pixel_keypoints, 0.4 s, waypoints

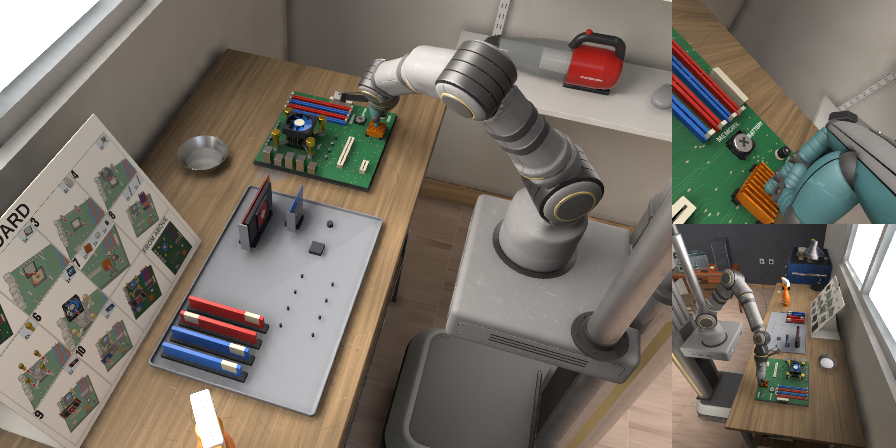R 91 -217 1360, -5 65 76, 30 -72 63, 0, tips 17 36 68, 15 35 103, 5 37 62. Base. Camera 926, 3 -65 -76

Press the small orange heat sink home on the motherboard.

R547279502540352502542344502t500501500i498511503m500500500 B500500500
